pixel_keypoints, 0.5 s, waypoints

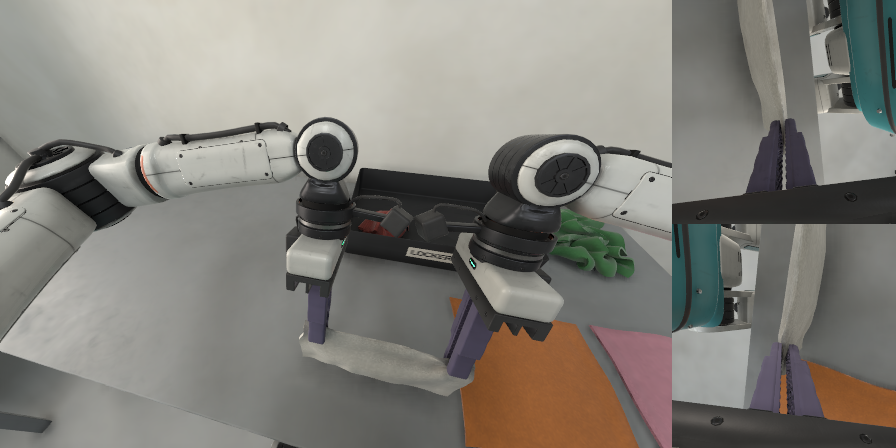R 165 188 306, -8 92 38, 20 -35 91, 7. L -26 160 337, -7 92 37, -20 35 -91, 5. Base. Head 6 43. Camera 478, 0 -73 -68

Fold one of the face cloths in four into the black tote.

R633586637613697608609679589 L491549620483653595487641578 B500500500 E501500
